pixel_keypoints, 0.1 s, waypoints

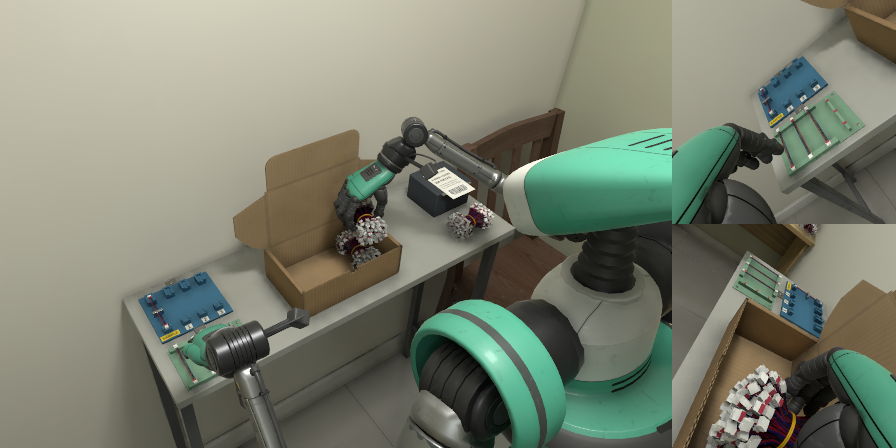R 58 -4 1201, -4 77 64, -92 22 -32, 37, tips 15 19 124, 20 72 125, 4 71 125, -13 78 121, -28 77 109. L -175 243 905, -2 76 65, 56 55 -62, 96, tips 15 12 123, 21 -106 124, 4 -106 125, -13 -107 122, -28 -104 102. Base. Camera 1731, 2 -76 -65

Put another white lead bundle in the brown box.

R505447479510510480493520479t499513498i500492498m500498500r500498500l500499500 L384650500408761500377685500 B500500500
